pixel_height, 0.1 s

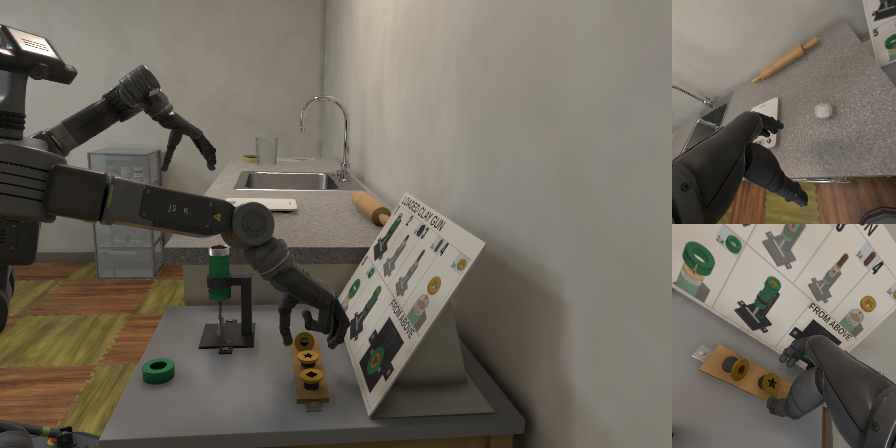R -30 377 773, -1 100 0, 100 1 6, 57, tips 15 10 124, 24 82 125, 6 83 125, -10 40 66, -21 39 59. L -369 155 1266, 0 100 0, -88 0 -48, 96, tips 15 12 123, 21 -106 124, 4 -106 125, -13 -107 122, -28 -104 102. Camera 437, 1 23 97, 100 -3 0

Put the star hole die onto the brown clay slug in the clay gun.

R310339056500500499501t500500500i500500500m500500500r500500500l501500500 L188165283500500500500
